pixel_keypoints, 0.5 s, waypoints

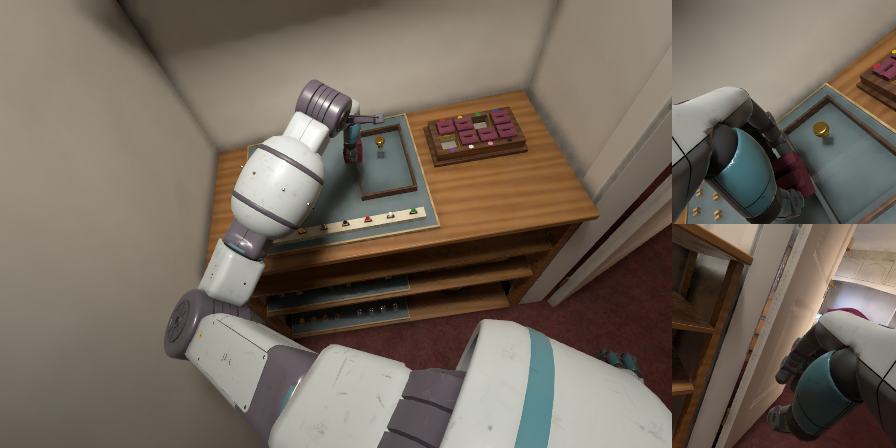R 629 342 828, 32 -4 95, 47 -86 -20, 30, tips 21 33 154, 30 83 155, 6 83 154. L 44 -200 879, 18 50 85, -5 86 -50, 43, tips 22 -24 153, 30 -87 154, 6 -88 154. Base. Camera 1604, -18 -52 -83

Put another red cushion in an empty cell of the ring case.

R783749500753723500766699500t500500500i500500500m500500500 L586295531586361532582343524t502482497i500512497m500506498 B500500500
